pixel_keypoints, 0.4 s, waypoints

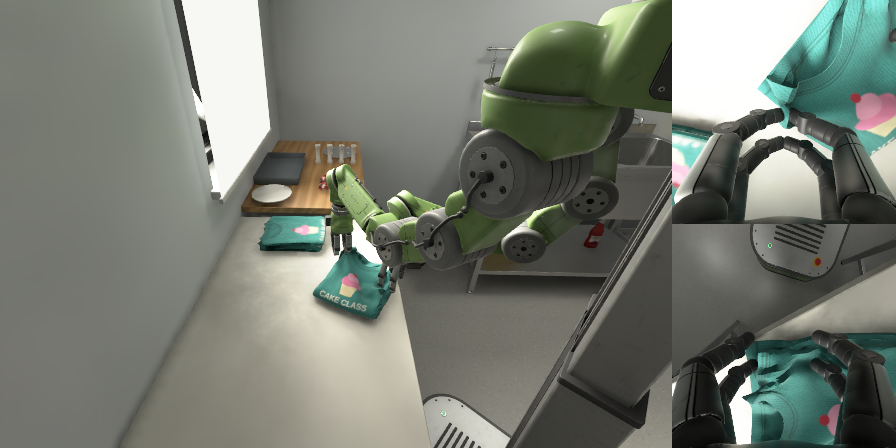R 175 176 1022, -5 88 47, -46 39 -79, 63, tips 18 -40 146, 18 39 147, -18 40 146, -18 -40 147. L 16 88 1070, -1 85 53, 16 52 -84, 0, tips 18 9 144, 18 -7 142, -18 -5 142, -18 5 142. Base. Camera 711, 1 -85 -53

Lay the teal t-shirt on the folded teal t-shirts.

R560534501559571504550594497t500500500i500500500m500500501r500498500 L505501513505549513504544513t500476486i500530481m500530480r500471480 B500500500
